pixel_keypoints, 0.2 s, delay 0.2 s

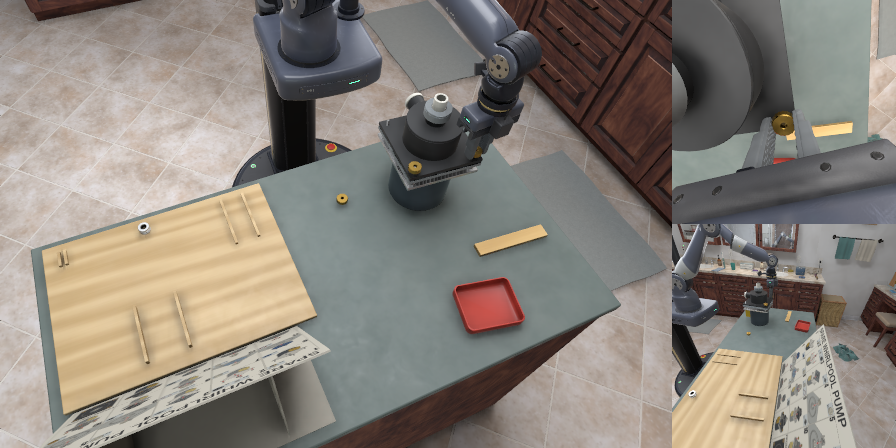R 285 -151 1006, -4 55 83, 89 -37 28, 23. Base. Camera 1782, 3 -55 -83

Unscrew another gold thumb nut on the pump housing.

R656319497627393495650380500 B500500500
